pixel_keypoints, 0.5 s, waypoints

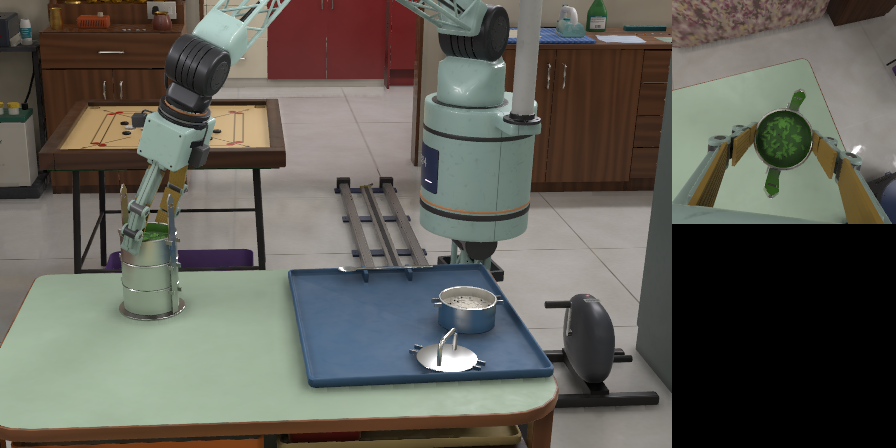R -347 14 1829, -33 84 43, 34 -31 89, 101. Base. Camera 785, 1 -94 -34

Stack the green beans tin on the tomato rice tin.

R330428500294529496331494504 B500500500
